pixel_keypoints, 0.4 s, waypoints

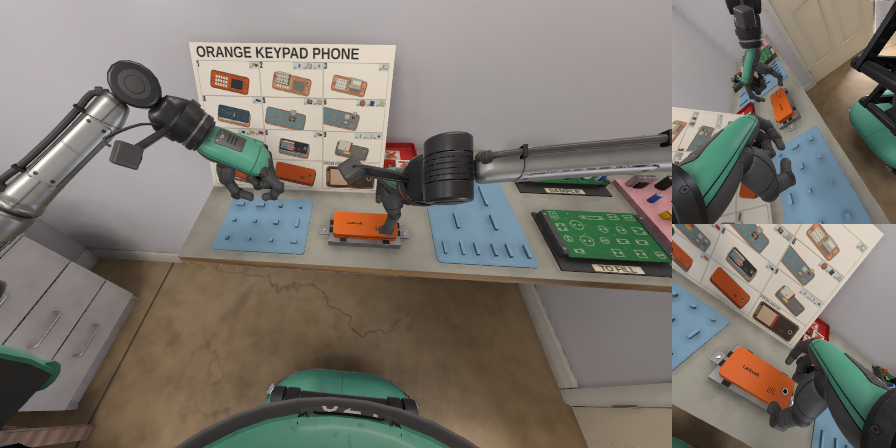R 88 -19 476, -10 62 78, 2 -78 63, 42, tips 15 8 117, 15 86 119, 6 43 74, -10 40 65, -21 39 59. L -143 -46 451, 1 59 81, -100 0 1, 5, tips 18 -33 107, 18 -62 108, 6 -43 74, -10 -40 66, -21 -39 59. Base. Head 5 46. Camera 432, -1 -60 -80

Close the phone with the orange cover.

R622395421601495437586459439t500500500i500500500m500500500r500500500l501500500 L401381499416462500432462499t500501500i500500500m500500500r500500500l499500500 B500500500
